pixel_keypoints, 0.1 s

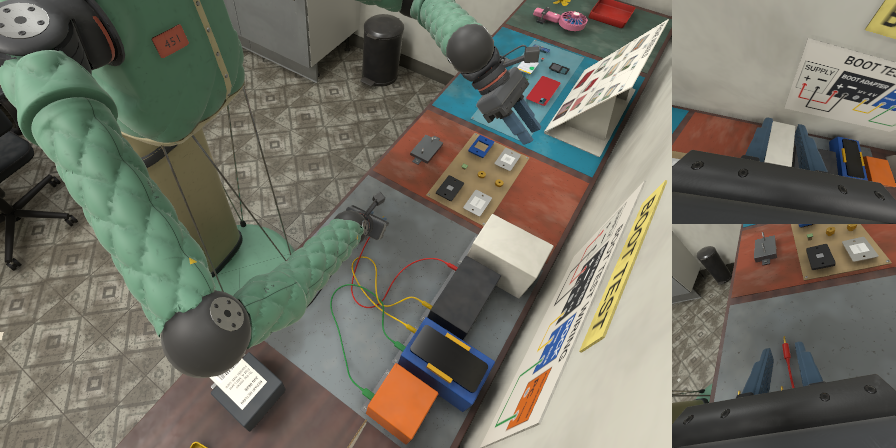R 115 -17 1207, 40 -14 91, 85 43 -31, 32. L 395 -188 867, 66 72 22, -59 67 -44, 32. Base. Camera 1058, -1 -56 -83

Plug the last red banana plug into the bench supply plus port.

R526499516532485515548496515 L658292500686372500696350500 B500500500
